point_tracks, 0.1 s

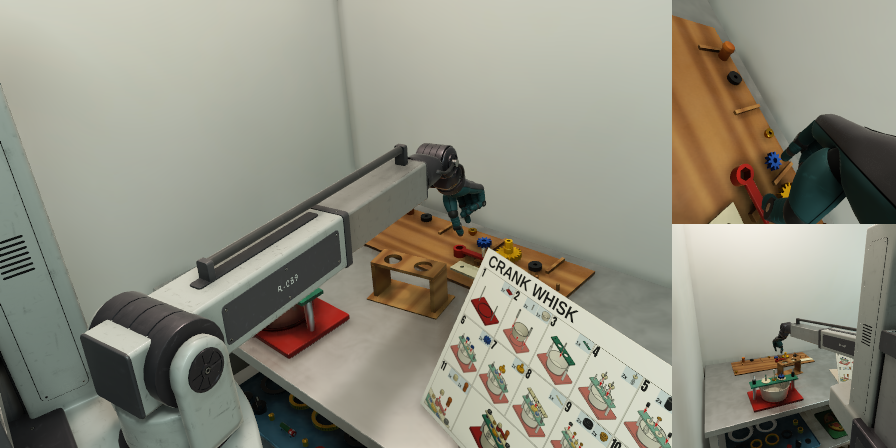R 291 -1 1523, 26 89 38, 44 -46 77, 24, tips 15 17 122, 15 77 123, 7 36 87, -9 31 79, -18 32 70. Base. Camera 1701, -11 -88 -47
0: (452.5, 174.4, 1.478)
1: (459.9, 227.3, 1.506)
2: (465.7, 218.3, 1.540)
3: (0.015, 0.017, 0.122)
4: (0.015, 0.077, 0.123)
5: (0.007, 0.036, 0.087)
6: (-0.009, 0.031, 0.079)
7: (-0.018, 0.032, 0.070)
base: (0.000, 0.000, 0.000)

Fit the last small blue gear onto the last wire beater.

0: (464.8, 177.6, 1.509)
1: (474.5, 228.6, 1.539)
2: (477.1, 219.4, 1.575)
3: (0.015, 0.018, 0.122)
6: (-0.009, 0.031, 0.078)
